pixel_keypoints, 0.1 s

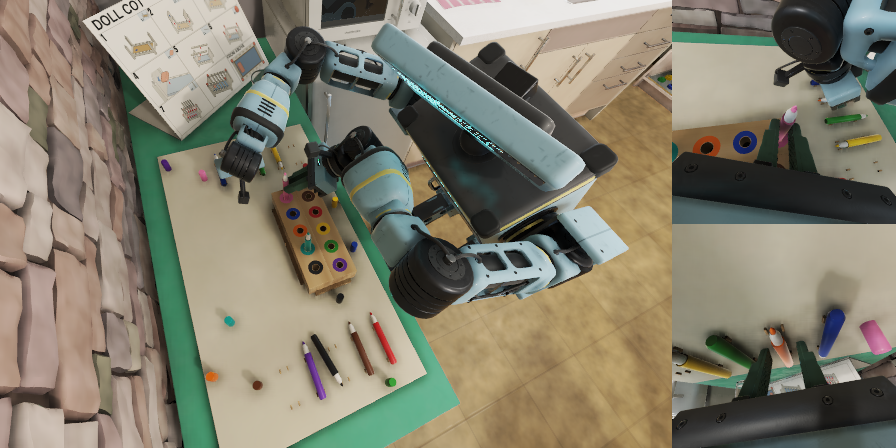R -272 -167 858, -32 -16 93, -91 32 -26, 33. L -112 -94 741, -82 30 48, -5 -88 47, 13. Base. Camera 719, 10 -48 -87

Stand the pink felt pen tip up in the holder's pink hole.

R404408499 L493413507453437502453447510 B500500500
